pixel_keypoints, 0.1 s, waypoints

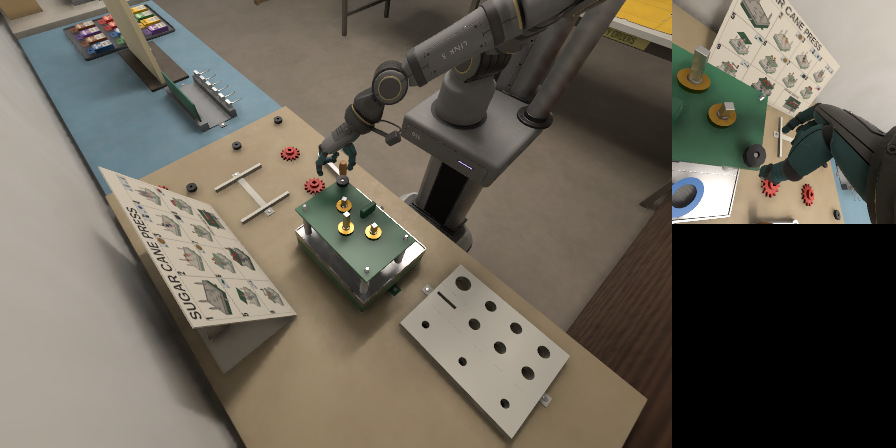R -1 -124 700, 0 55 84, -97 20 -13, 37, tips 12 5 104, 13 74 105, 5 37 61. Base. Camera 718, -1 -55 -83

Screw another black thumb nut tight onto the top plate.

R456331532475391531449403522t500499500i500500500m500500500 B500500500
